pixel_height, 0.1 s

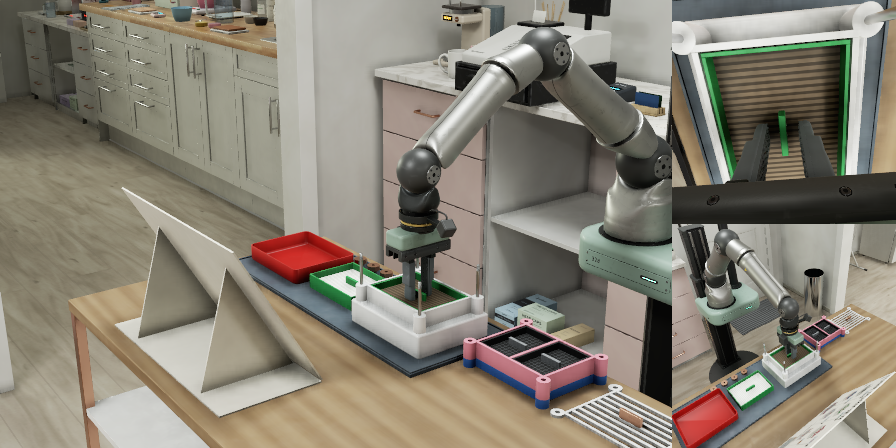R 132 687 1607, 0 100 -1, -83 0 -56, 26. Base. Camera 771, -1 33 94, 100 2 0

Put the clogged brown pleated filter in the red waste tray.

R417290084500500500474 B500500500
